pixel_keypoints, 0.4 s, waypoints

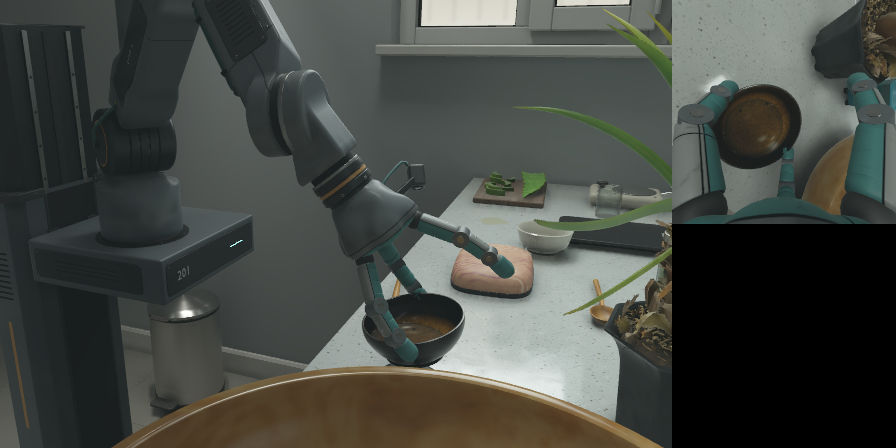R 107 85 643, 61 79 10, 13 3 -99, 126, tips 0 -64 150, 71 41 147, -55 39 150. Camera 1237, 0 -96 -29

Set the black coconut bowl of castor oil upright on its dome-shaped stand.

R528492491579611481615642502t500510501m510487502
